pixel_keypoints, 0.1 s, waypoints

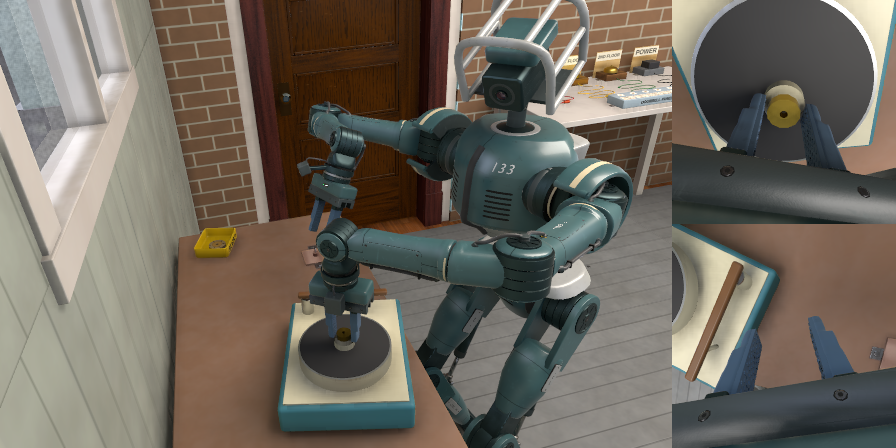R -34 15 1189, -28 93 22, -61 -35 71, 46. L 15 208 997, 5 87 49, 93 13 -33, 35. Base. Camera 818, -6 -87 -50

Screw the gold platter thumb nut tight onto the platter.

R499434500 L504584499518651522496668478 B500500500
